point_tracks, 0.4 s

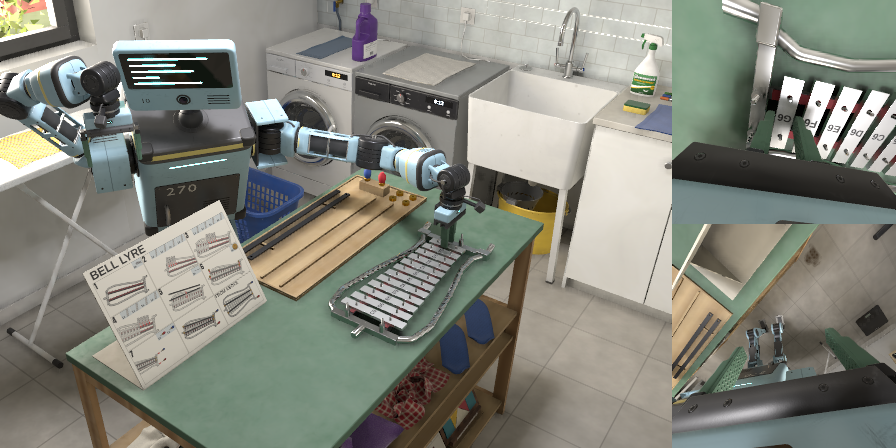R -561 -167 1754, 0 86 51, -93 18 -31, 110. L 331 49 2055, 0 86 51, -59 41 -69, 27. Base. Camera 1145, 0 -86 -51
0: (105.8, 112.5, 1.692)
1: (139.9, 153.1, 1.774)
2: (86.9, 161.0, 1.734)
10: (450.0, 204.3, 1.993)
11: (442.7, 243.0, 2.038)
12: (450.3, 236.3, 2.071)
base: (0.000, 0.000, 0.000)

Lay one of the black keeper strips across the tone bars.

10: (450.9, 195.9, 1.979)
11: (443.5, 235.1, 2.024)
12: (451.2, 228.4, 2.057)
